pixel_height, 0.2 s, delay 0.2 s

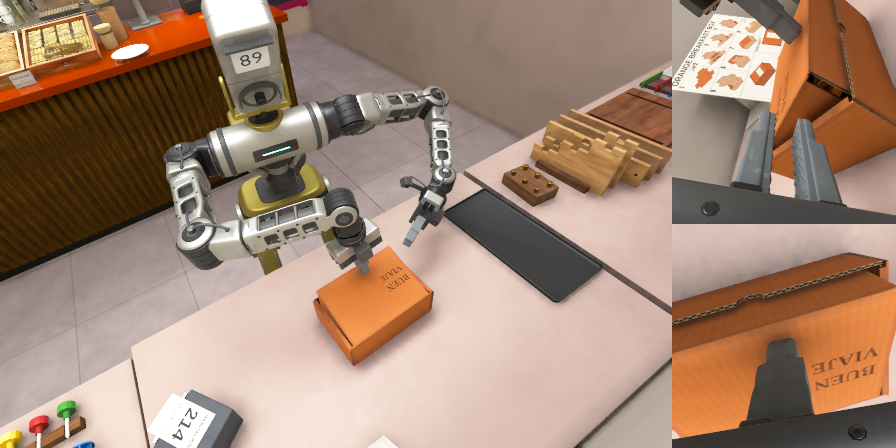R -15 695 517, 15 99 2, 83 -14 54, 0. L 103 701 600, -54 17 -82, -19 93 32, 15. Base. Camera 829, -8 72 69, 99 12 0

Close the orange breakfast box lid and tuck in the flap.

R362273103500500500500 L409238128500500500500 B500500500
